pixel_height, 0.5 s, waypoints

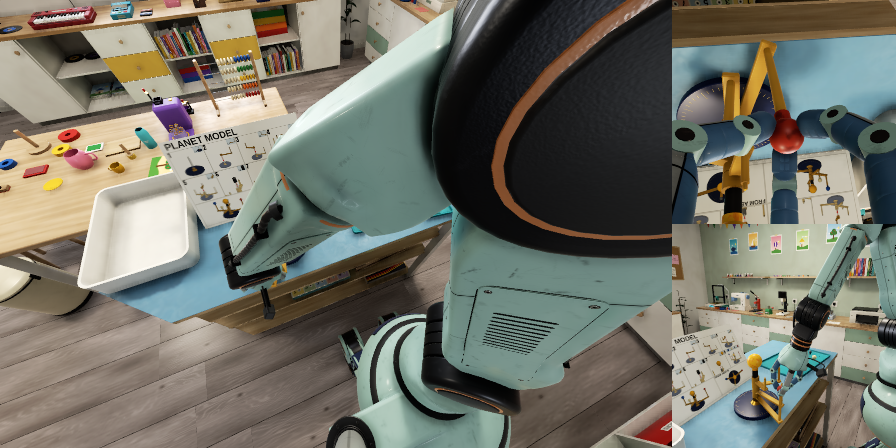R -186 543 186, -24 94 23, -95 -28 13, 16, tips 0 -15 144, 14 10 145, -14 9 145. Base. Camera 705, 0 86 52, 100 0 0

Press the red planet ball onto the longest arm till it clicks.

R261270165500500499504t500525484i467479472m533480472 B500500500
